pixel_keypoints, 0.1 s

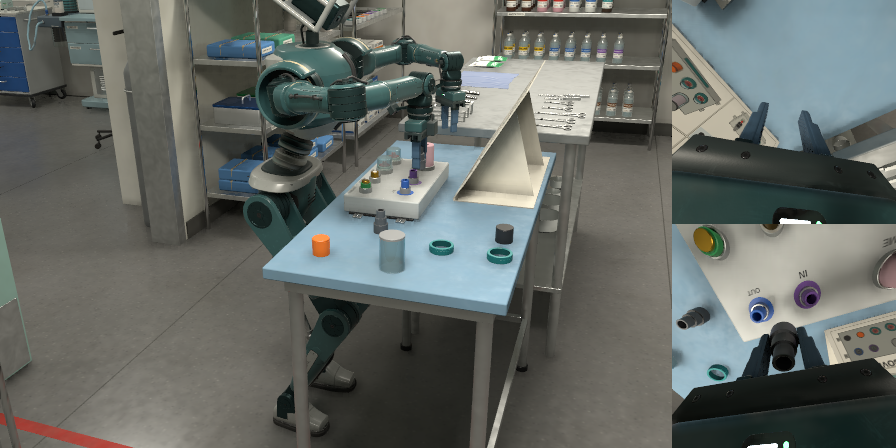R 224 -168 1929, 3 92 38, 43 -36 83, 36. L 367 -316 2326, 3 93 38, -39 -34 86, 43. Base. Camera 728, -3 -92 -38

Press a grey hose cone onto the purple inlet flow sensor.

R578334520575402522580395517 L613299500
